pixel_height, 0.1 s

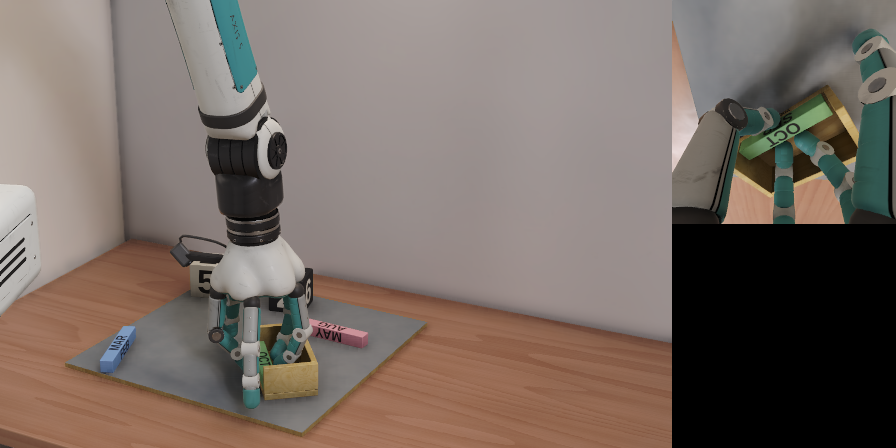R -77 586 1164, 7 100 1, 97 -7 22, 22, tips 0 -20 146, 89 -29 145, 11 15 146, -11 15 146, -90 -29 145. Base. Camera 618, 0 34 94, 100 -1 0

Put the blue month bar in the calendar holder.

R259339053500501500503t500499500i513496492m501501500r498502501l488496492 B500500500
